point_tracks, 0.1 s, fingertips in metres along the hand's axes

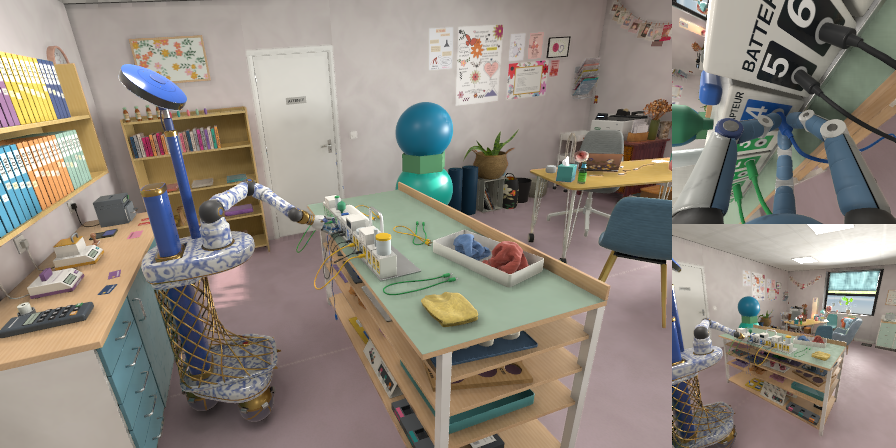R -3 25 2029, 85 30 43, -42 88 23, 9, tips 0 -12 144, 10 6 145, -11 7 145. Base. Camera 1660, -8 -93 -36
0: (315.9, 221.1, 1.977)
1: (335.6, 225.2, 2.026)
2: (333.4, 229.7, 2.032)
3 thumb: (0.000, -0.012, 0.144)
4 index: (0.010, 0.006, 0.145)
5 middle: (-0.011, 0.007, 0.145)
base: (0.000, 0.000, 0.000)

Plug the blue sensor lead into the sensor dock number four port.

0: (318.0, 222.2, 1.966)
1: (337.5, 224.7, 2.023)
2: (333.9, 230.2, 2.039)
3 thumb: (0.000, 0.010, 0.131)
4 index: (-0.019, -0.011, 0.121)
5 middle: (0.019, -0.011, 0.120)
